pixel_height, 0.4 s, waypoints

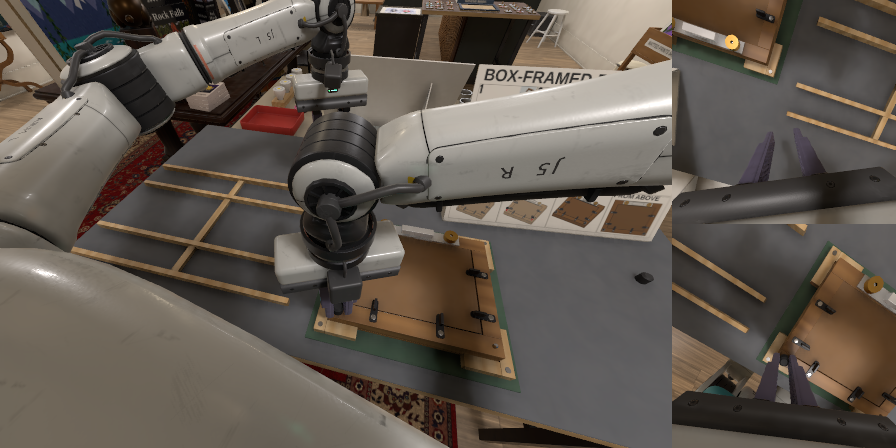R 3 369 146, 1 100 0, 98 -1 17, 17. L -11 329 473, 0 100 0, -97 0 -22, 36. Base. Camera 421, 0 77 64, 100 0 0

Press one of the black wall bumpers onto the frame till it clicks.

R337305051500500500515 L330156092 B500500500
